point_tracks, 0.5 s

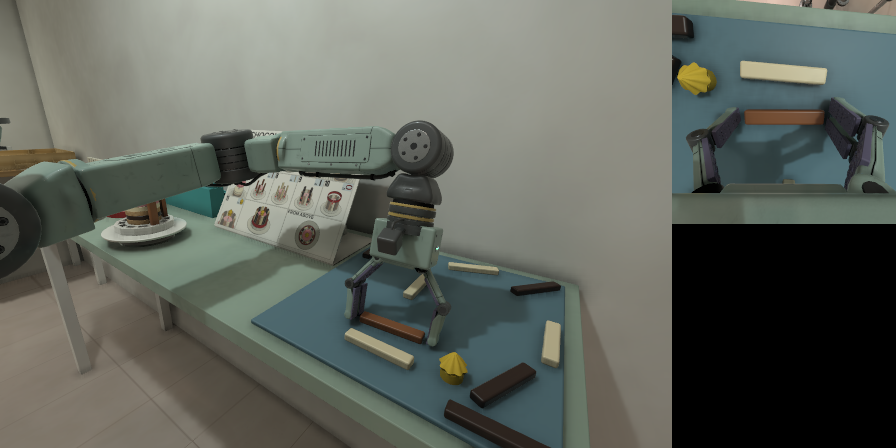R 79 143 444, -16 98 10, -86 -18 48, 105. Base. Camera 295, 2 -95 -32
0: (405.2, 241.2, 0.432)
1: (434.5, 339.0, 0.414)
2: (351.8, 309.1, 0.474)
base: (0.000, 0.000, 0.000)

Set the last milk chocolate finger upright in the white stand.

0: (405.1, 234.3, 0.429)
1: (435.6, 332.5, 0.410)
2: (351.4, 303.7, 0.471)
